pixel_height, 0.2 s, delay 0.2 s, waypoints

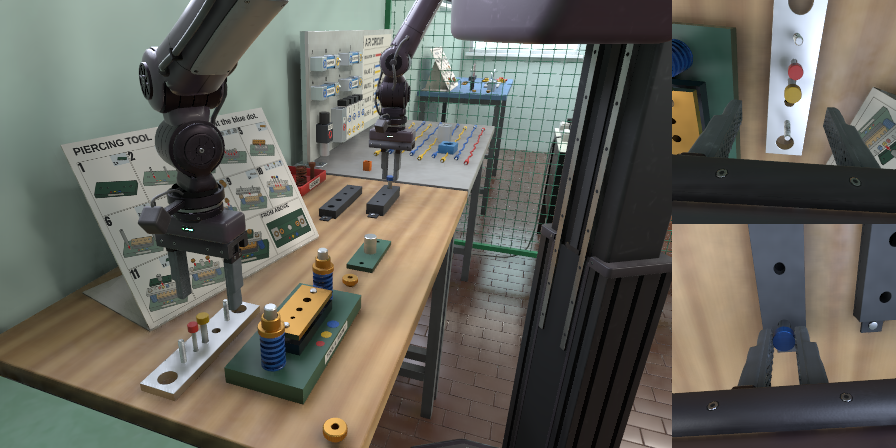R 145 363 1196, 0 100 0, -94 0 35, 19. L -174 341 561, 1 100 0, -93 1 36, 72. Base. Camera 427, 0 39 92, 100 0 0

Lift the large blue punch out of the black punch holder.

R390173065499501500482 L202296082500499501500 B500500500
